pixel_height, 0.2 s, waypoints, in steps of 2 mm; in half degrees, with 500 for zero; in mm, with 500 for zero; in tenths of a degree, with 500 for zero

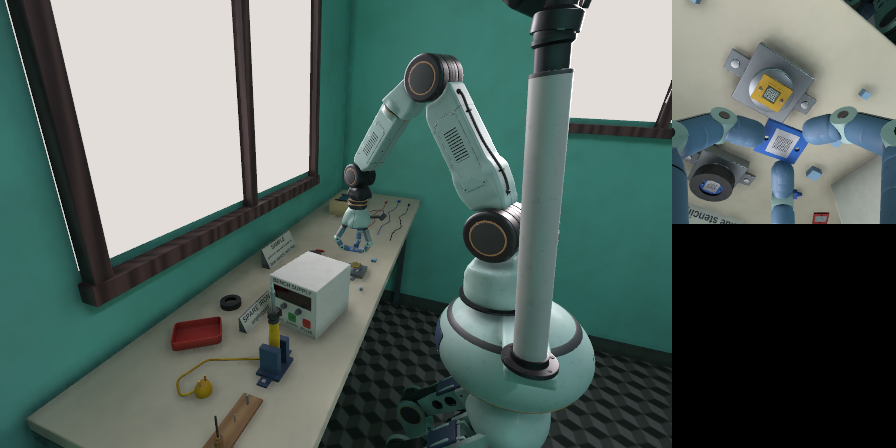R 81 470 988, -1 100 -1, -30 -1 -96, 32, tips 0 -24 131, 21 11 132, -21 11 132. Base. Camera 1343, 1 36 93, 100 -4 0

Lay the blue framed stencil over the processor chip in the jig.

R355258418501512500485t500501500i496499498m505499498 B500500500
